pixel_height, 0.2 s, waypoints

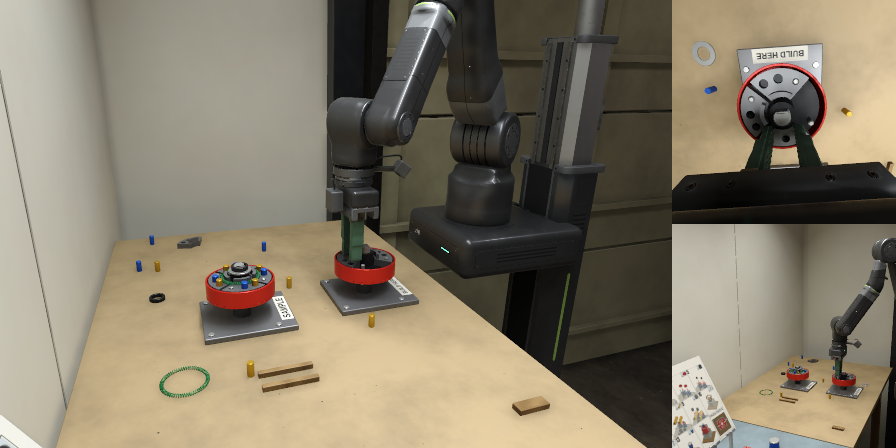R 31 304 781, 0 100 0, 35 0 -94, 26. Base. Camera 395, 0 31 95, 100 -1 0

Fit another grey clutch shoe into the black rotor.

R351249092500500500515 B500500500
